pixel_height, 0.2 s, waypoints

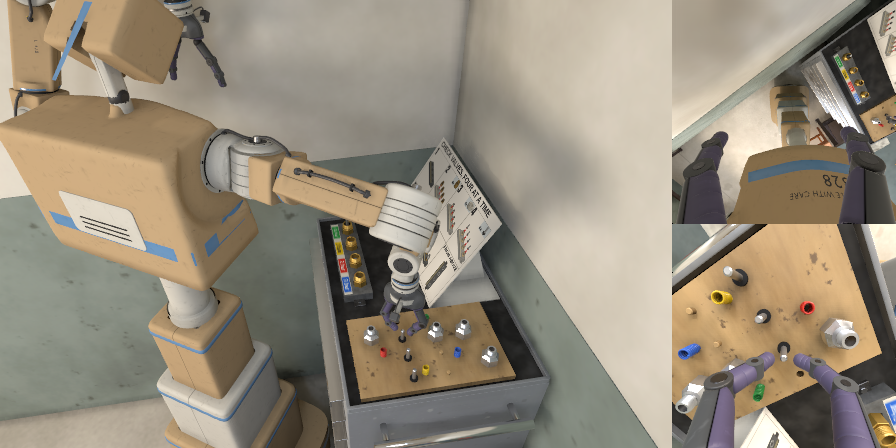R 107 881 690, 0 100 0, -91 0 42, 21, tips 0 -19 146, 0 19 147. L -365 406 1099, 0 100 0, 91 0 -42, 126, tips 0 75 146, 0 -74 147. Base. Camera 941, -4 63 78, 100 6 0

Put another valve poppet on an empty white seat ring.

R402330049500500500500t500500500i500501500 L196077535 B500500501
